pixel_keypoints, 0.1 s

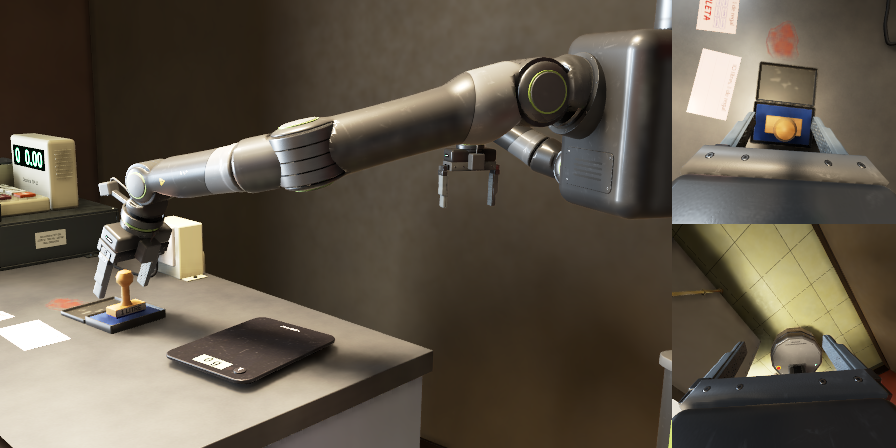R 303 -52 1666, -1 98 20, 96 -5 27, 110. L -369 103 1254, -36 82 44, 60 -16 79, 80. Camera 1318, 1 -98 -20

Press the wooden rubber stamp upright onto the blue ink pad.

R632387500 L307472487315553486268571485
